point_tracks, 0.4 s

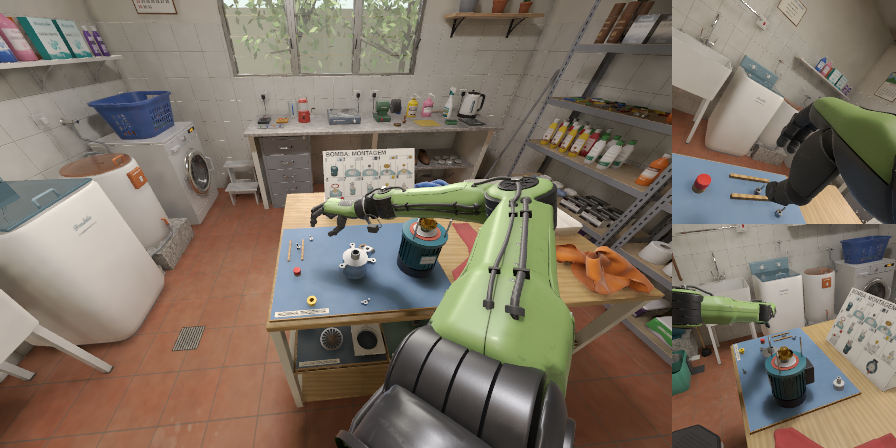R -41 12 725, -46 60 65, -82 -57 -6, 46, tips 15 17 124, 24 77 126, 6 77 125, -10 40 66. Base. Head -47 38. Camera 643, 0 -78 -62
0: (340.0, 201.6, 0.646)
1: (330.5, 232.6, 0.727)
2: (313.4, 220.8, 0.723)
3: (0.015, 0.017, 0.124)
4: (0.024, 0.077, 0.126)
5: (0.006, 0.077, 0.125)
6: (-0.010, 0.040, 0.066)
base: (0.000, 0.000, 0.000)
head: (-0.813, 0.668)

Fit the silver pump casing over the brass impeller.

0: (352.8, 205.2, 0.659)
1: (347.6, 237.8, 0.734)
2: (328.3, 230.9, 0.725)
3: (0.015, 0.016, 0.124)
5: (0.006, 0.078, 0.125)
head: (-0.810, 0.669)
